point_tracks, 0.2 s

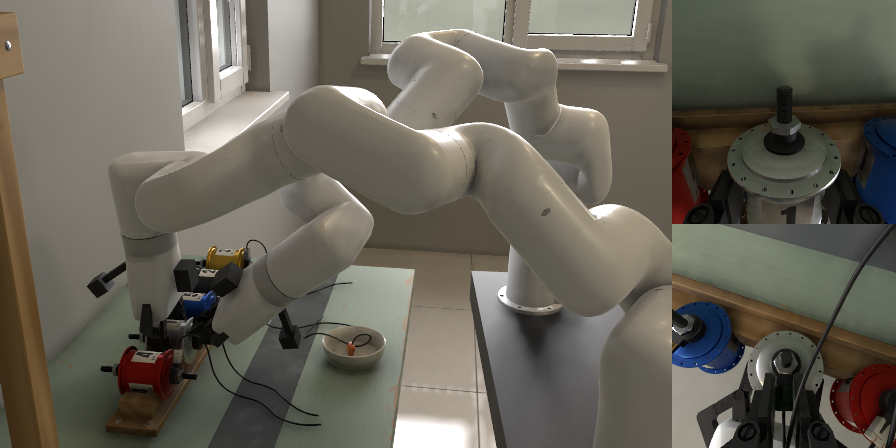R -189 150 1095, -69 47 54, -14 65 -75, 13. L -253 164 1121, 7 90 44, 15 -44 89, 57. Camera 611, 0 -94 -35
0: (259.0, 290.2, 1.030)
1: (210.1, 316.1, 1.107)
2: (204.0, 333.2, 1.082)
10: (153.9, 262.0, 1.069)
11: (176.5, 317.3, 1.155)
12: (158.7, 346.4, 1.087)

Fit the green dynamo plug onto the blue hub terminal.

0: (259.1, 284.5, 1.021)
1: (207.9, 314.4, 1.093)
2: (204.2, 324.5, 1.078)
10: (154.7, 262.8, 1.070)
11: (175.7, 319.6, 1.152)
12: (160.3, 345.1, 1.093)
